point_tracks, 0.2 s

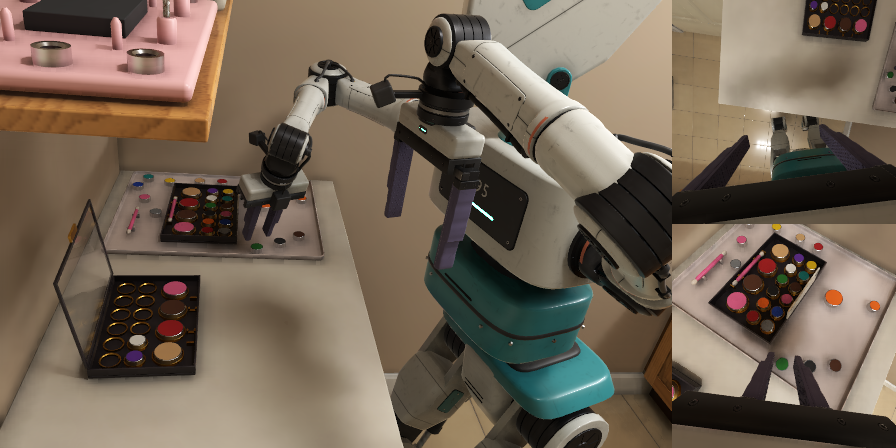R -166 15 1234, -31 62 72, 84 -18 51, 36. L 113 12 808, -11 87 49, -40 -49 78, 128. Base. Camera 683, 11 -87 -49
0: (269.7, 192.9, 1.148)
1: (244.4, 232.4, 1.220)
2: (268.4, 227.6, 1.249)
10: (433.4, 150.9, 0.750)
11: (391.2, 206.4, 0.866)
12: (445.5, 260.1, 0.751)
base: (0.000, 0.000, 0.000)

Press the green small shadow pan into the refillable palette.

0: (268.8, 199.7, 1.155)
1: (243.7, 238.6, 1.227)
2: (267.5, 233.7, 1.256)
10: (433.4, 150.9, 0.750)
11: (391.3, 206.3, 0.866)
12: (445.5, 260.1, 0.751)
